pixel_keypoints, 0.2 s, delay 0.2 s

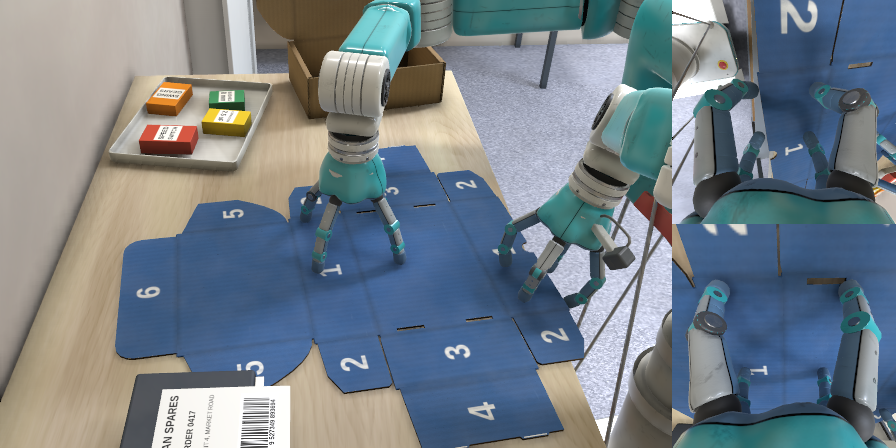R 20 14 900, 0 79 61, 82 35 -46, 126, tips 0 -73 123, 73 0 123, 0 73 123, -72 0 123. L 244 65 835, -30 78 55, -56 33 -76, 72, tips 0 43 123, 43 0 123, 0 -42 123, -43 0 123. Base. Camera 573, 0 -79 -61

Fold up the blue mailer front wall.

R516413513473502510559558514t500506502i489500503m500495502r500500501 L736428472674573478698535470t500500500i499500500m500499500r500500500
